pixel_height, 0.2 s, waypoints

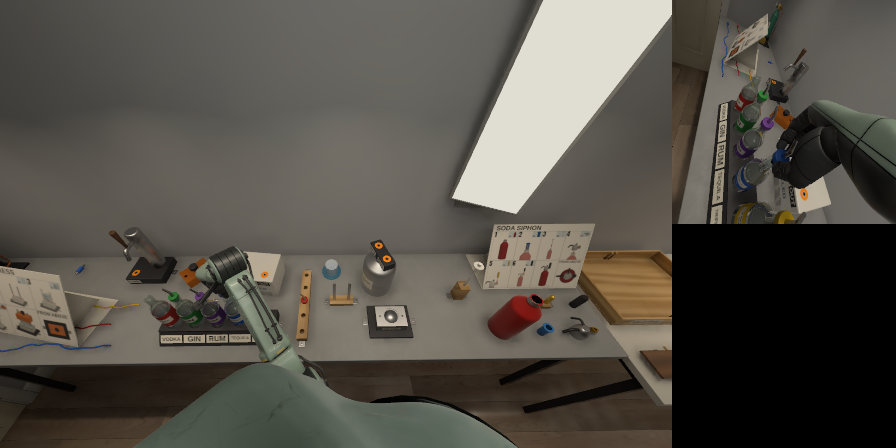R -365 703 376, 0 100 0, -82 0 57, 19, tips 18 37 148, 27 76 150, 5 75 149, -16 71 145. Base. Head 51 46. Camera 982, 0 72 69, 100 0 0

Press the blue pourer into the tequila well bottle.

R222293264500500500484t502515496i499488496m500495498r500501500 B500500501 E501500
